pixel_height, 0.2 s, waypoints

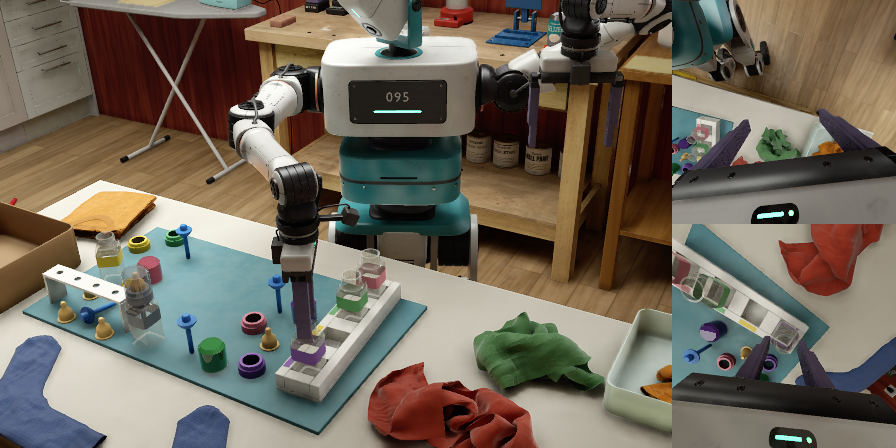R -89 777 1087, 0 100 0, -6 0 -100, 51. L 416 586 1372, 0 100 0, 99 0 -12, 128. Base. Camera 916, -2 48 88, 100 5 0

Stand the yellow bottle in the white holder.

R286286189500500500504 L569138331 B500500500
